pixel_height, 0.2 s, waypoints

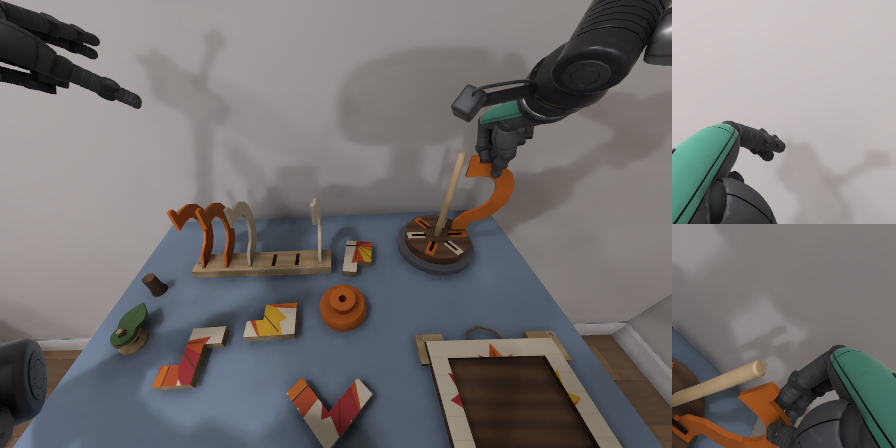R 255 222 366, 26 96 5, -4 -4 100, 0, tips 16 40 123, 23 55 125, 6 54 125, -10 43 56, -22 42 51. L -280 47 342, 42 53 74, 64 40 -65, 96, tips 15 12 123, 23 -106 124, 6 -106 125, -10 -40 67, -21 -39 60. Base. Head 12 28. Camera 412, -4 67 74, 100 5 0

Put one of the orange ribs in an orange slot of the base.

R490171183500497500500t506544470i494473485m498475484r500499500l500500500 L105069365t500500500i499500500m500500500r500500500l500500500 B500500500
